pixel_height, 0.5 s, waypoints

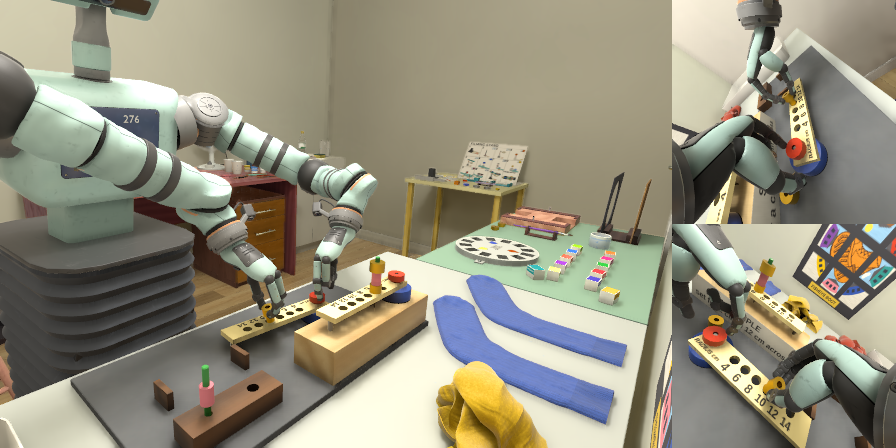R -97 302 600, 13 98 16, 76 0 -65, 14, tips 12 25 105, 20 51 105, 5 51 105. L -5 304 686, 0 100 0, 35 0 94, 26, tips 13 -14 104, 12 -68 105, 5 -37 62. Camera 369, 1 25 97, 100 -4 0

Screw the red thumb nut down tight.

R267307065494500505486t502508498i499496499m500497499 L325288064500500500497t499500500i501507500m500500499
